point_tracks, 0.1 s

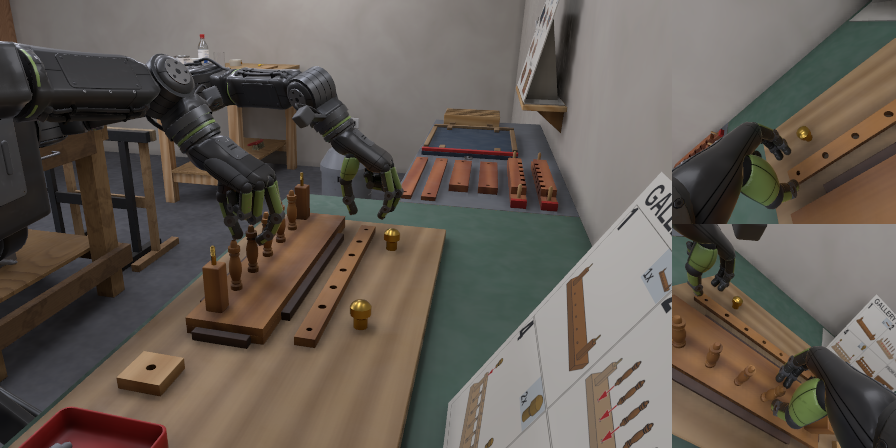R -119 11 766, 0 93 36, 97 9 -24, 23, tips 15 28 124, 24 66 126, 7 65 126, -10 41 60, -22 40 55. L 56 -27 955, 0 94 35, -97 -9 24, 36, tips 15 -21 124, 24 -72 125, 7 -73 125, -10 -40 66, -21 -39 60. Base. Camera 1243, 0 -93 -36
0: (244.5, 145.6, 0.723)
1: (235.3, 229.2, 0.771)
2: (264.0, 232.1, 0.761)
3: (0.015, 0.028, 0.124)
4: (0.024, 0.066, 0.126)
5: (0.007, 0.065, 0.126)
6: (-0.010, 0.041, 0.060)
7: (-0.022, 0.040, 0.055)
10: (368.6, 139.2, 0.912)
11: (351.3, 206.3, 0.961)
12: (383.1, 209.1, 0.948)
13: (0.015, -0.021, 0.124)
14: (0.024, -0.072, 0.125)
15: (0.007, -0.073, 0.125)
16: (-0.010, -0.040, 0.066)
17: (-0.021, -0.039, 0.060)
base: (0.000, 0.000, 0.000)

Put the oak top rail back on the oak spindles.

0: (244.3, 145.1, 0.723)
1: (234.3, 228.6, 0.771)
2: (264.7, 231.7, 0.760)
3: (0.015, 0.026, 0.124)
4: (0.024, 0.067, 0.126)
5: (0.007, 0.068, 0.126)
6: (-0.010, 0.042, 0.063)
7: (-0.022, 0.041, 0.056)
10: (368.5, 139.1, 0.912)
11: (351.2, 206.2, 0.961)
12: (383.2, 209.0, 0.948)
17: (-0.022, -0.039, 0.060)
